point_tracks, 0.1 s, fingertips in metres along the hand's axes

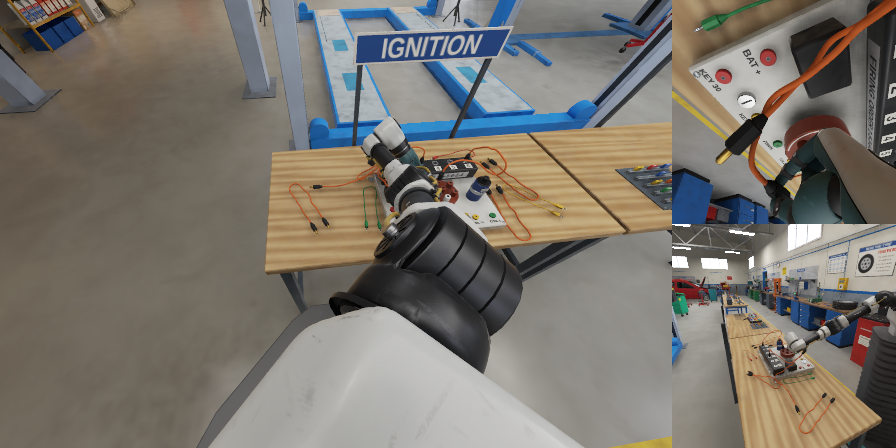R 309 -132 762, 66 67 -32, 21 24 95, 3, tips 12 34 124, 16 58 126, 7 45 63, -10 43 56, -22 42 51. Base. Head -52 55. Camera 736, 0 -57 -82
0: (399.3, 163.5, 0.800)
1: (426.6, 182.9, 0.751)
2: (425.5, 185.6, 0.772)
3 thumb: (0.012, 0.034, 0.124)
4 index: (0.016, 0.058, 0.126)
5 middle: (0.007, 0.045, 0.063)
6 ring: (-0.010, 0.043, 0.056)
7 little: (-0.022, 0.042, 0.051)
base: (0.000, 0.000, 0.000)
head: (-0.913, 0.961)

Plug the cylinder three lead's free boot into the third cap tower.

0: (399.2, 163.2, 0.803)
1: (426.4, 182.6, 0.755)
2: (425.4, 185.0, 0.773)
3 thumb: (0.016, 0.064, 0.111)
4 index: (0.022, 0.026, 0.110)
7 little: (-0.021, 0.041, 0.051)
base: (0.001, -0.001, 0.001)
